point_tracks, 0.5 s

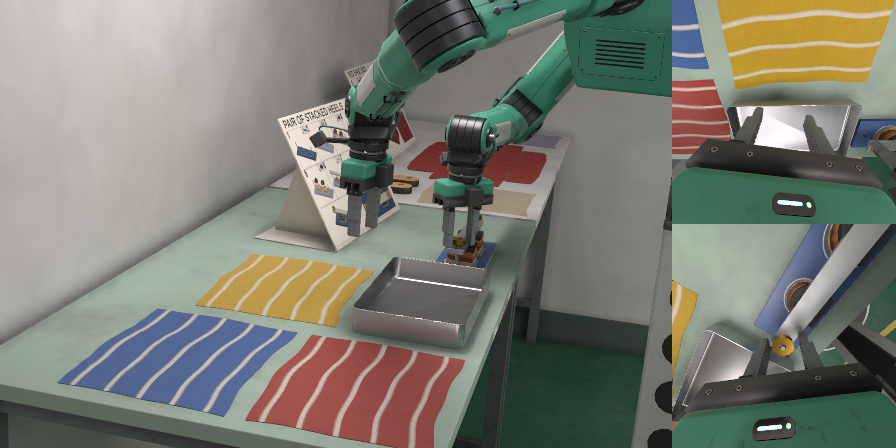R 241 31 1974, -6 96 27, 88 -8 46, 42. L 47 2 1764, -6 96 27, 46 -21 86, 61. Base. Camera 614, 6 -96 -26
0: (463.7, 179.0, 1.941)
1: (444.9, 240.1, 1.959)
2: (471.1, 237.4, 1.988)
10: (366.4, 156.7, 1.732)
11: (371.6, 219.1, 1.799)
12: (351.6, 228.9, 1.729)
base: (0.000, 0.000, 0.000)

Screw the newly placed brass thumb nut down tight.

0: (463.0, 177.8, 1.940)
1: (458.9, 242.1, 1.942)
2: (456.2, 233.2, 2.002)
10: (366.6, 156.7, 1.732)
11: (371.7, 219.2, 1.799)
12: (351.7, 228.9, 1.729)
